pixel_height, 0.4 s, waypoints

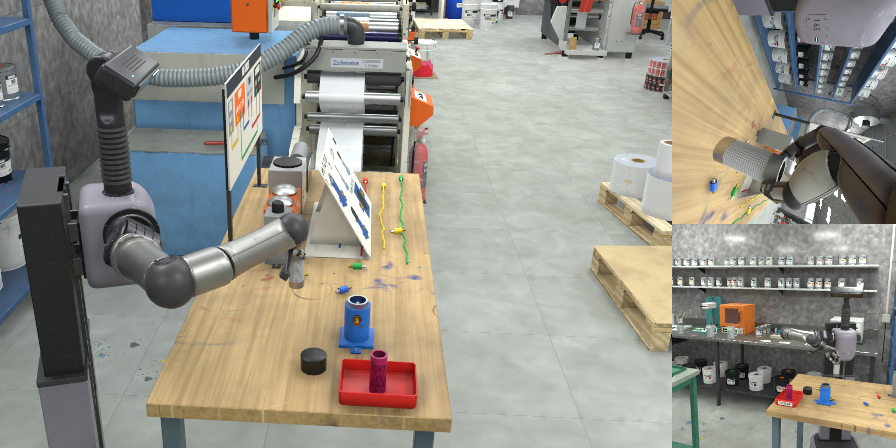R -78 745 1526, 46 69 57, -77 -1 63, 17, tips 13 19 104, 12 60 105, 5 38 53, -9 36 47. Base. Camera 945, 1 40 92, 100 -2 0

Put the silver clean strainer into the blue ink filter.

R351258209500562499485t501521493i503478493m500500500r500500500 B500500500
